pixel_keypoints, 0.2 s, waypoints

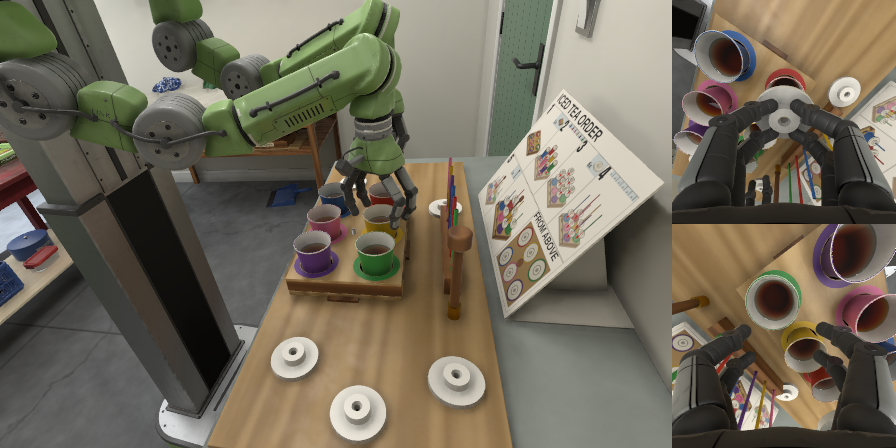R 81 -24 687, 13 83 55, -74 -29 61, 72, tips 18 -44 147, 18 44 147, -18 44 146, -18 -44 147. L 99 -144 796, 12 83 55, 94 -27 20, 12, tips 19 14 146, 18 -15 146, -18 -13 146, -18 14 146. Base. Camera 524, -12 -82 -55

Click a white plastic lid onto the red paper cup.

R533393497559494493518471501i500500500m500500500r500499500 L540317495548398495538403497t499499500i501501500m501501499r501500499 B507489518
